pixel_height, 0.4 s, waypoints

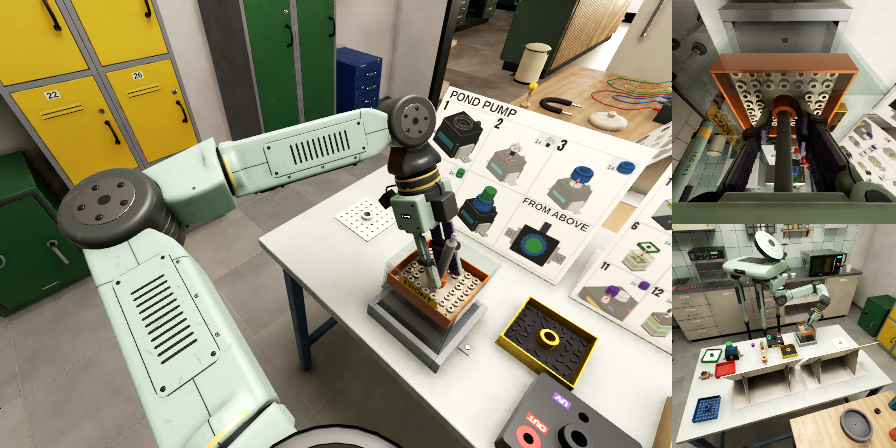R 172 415 327, 33 87 -36, 74 0 67, 29. Base. Head 0 44. Camera 557, 0 69 73, 100 0 0

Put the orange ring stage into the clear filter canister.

R435282106501500500471
